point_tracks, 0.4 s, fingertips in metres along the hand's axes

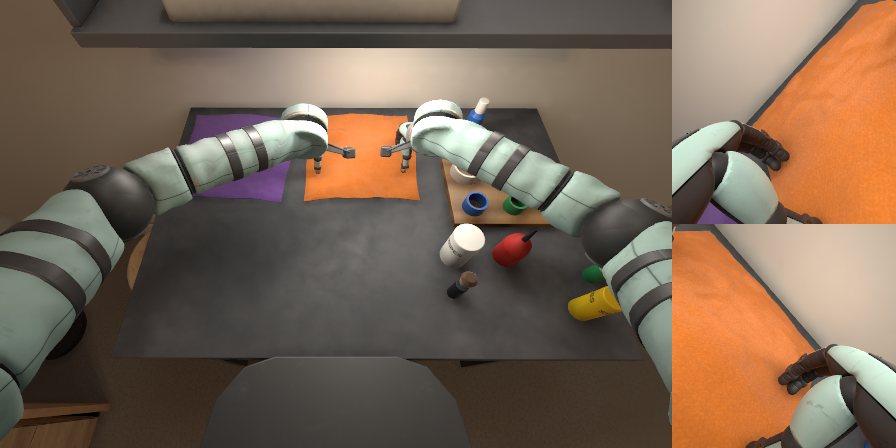R 151 -157 707, 0 47 88, -1 -88 47, 58, tips 13 4 104, 18 75 105, 3 74 105. L -41 -154 708, 0 46 89, 2 89 -46, 58, tips 13 -4 104, 18 -75 105, 3 -74 105. Base. Head 0 52. Camera 564, 0 -47 -88
0: (412.5, 113.5, 0.601)
1: (403.0, 168.2, 0.689)
2: (399.1, 141.8, 0.726)
3 thumb: (0.013, 0.004, 0.104)
4 index: (0.018, 0.075, 0.105)
5 middle: (0.003, 0.074, 0.105)
10: (313.9, 115.3, 0.601)
11: (317.0, 169.4, 0.690)
12: (317.3, 142.7, 0.726)
13 thumb: (0.013, -0.004, 0.104)
14 index: (0.018, -0.075, 0.105)
15 middle: (0.003, -0.074, 0.105)
base: (0.000, 0.000, 0.000)
head: (0.000, 0.902)

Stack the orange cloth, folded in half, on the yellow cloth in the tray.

0: (412.2, 114.3, 0.604)
1: (402.6, 167.9, 0.692)
2: (399.0, 143.2, 0.727)
3 thumb: (0.013, 0.008, 0.104)
4 index: (0.018, 0.071, 0.105)
5 middle: (0.003, 0.072, 0.105)
10: (313.6, 116.1, 0.603)
11: (316.8, 169.3, 0.692)
12: (317.1, 144.4, 0.726)
13 thumb: (0.013, -0.008, 0.104)
14 index: (0.018, -0.071, 0.105)
15 middle: (0.004, -0.072, 0.105)
